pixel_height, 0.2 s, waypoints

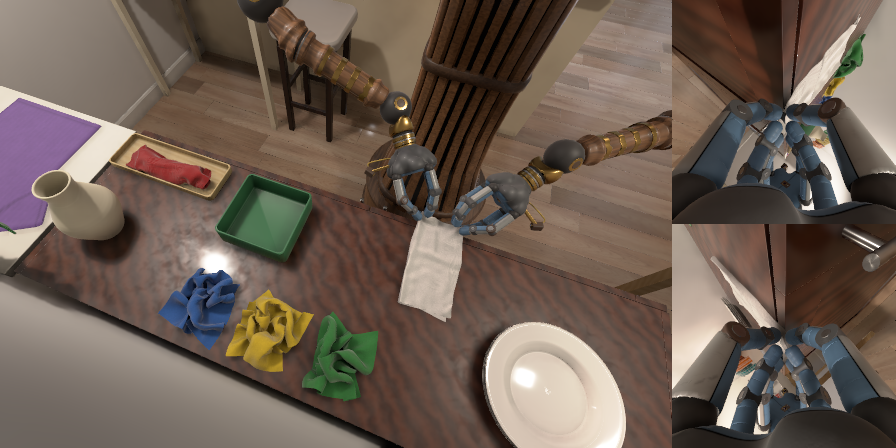R 246 728 421, 28 52 -81, 82 31 48, 16, tips 0 -19 178, 16 0 177, 0 16 177, -16 0 177. L 342 729 384, -76 51 -40, 27 -31 -91, 15, tips 0 18 177, 17 0 177, 0 -16 177, -17 0 177. Base. Camera 745, 2 88 47, 100 -2 0

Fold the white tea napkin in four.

R422212017500500500503t500499500i501500501m500501501r499500501 L460224016500500500508t500504502i505500502m500495502r495500502 B500500500
